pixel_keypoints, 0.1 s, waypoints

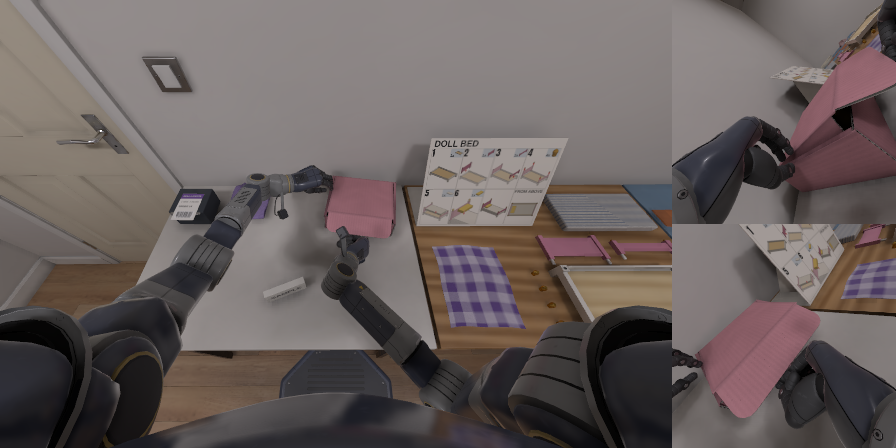R 34 40 755, -37 -29 88, 93 -14 35, 0, tips 21 44 80, 17 46 124, 6 44 74, -10 40 66, -22 39 60. L -34 -127 825, 50 9 86, -80 43 42, 9, tips 15 -35 125, 24 -60 126, 6 -58 126, -10 -40 66, -22 -39 59. Base. Head 0 56. Camera 1488, 0 -56 -83

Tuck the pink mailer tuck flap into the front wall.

R527539502507518501512516501t501501501i500501501m500499499r500501500l500500500 L469434505487449502491445508t500500500i499504499m499500500r500501499l500500500 B500499500 E499500
